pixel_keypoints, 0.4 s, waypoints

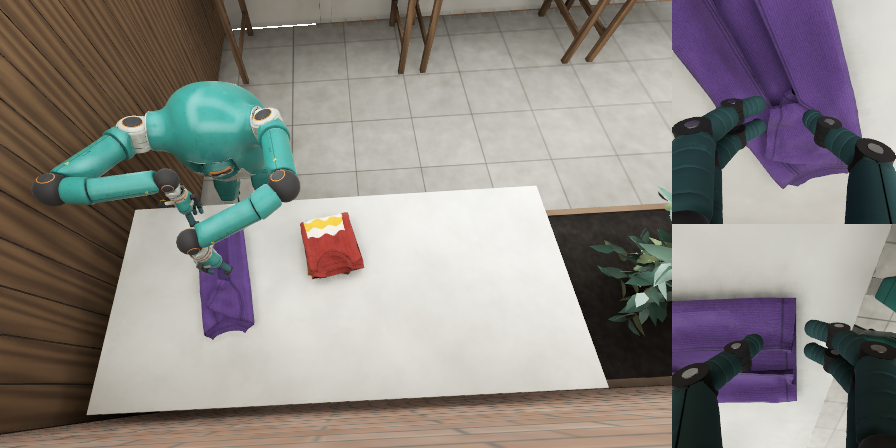R -509 -24 1242, 5 47 88, -22 -86 46, 36, tips 0 -27 146, 12 26 147, -12 26 147. L -395 156 1138, 3 46 89, 97 21 -14, 32, tips 0 26 146, 12 -24 147, -12 -24 147. Base. Camera 1963, -4 -43 -90

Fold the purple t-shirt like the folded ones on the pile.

R347465508362498509362483505t500500500i500500500m500500500 L380502543396532534387519543t500499500i500500500m500500500 B500500500
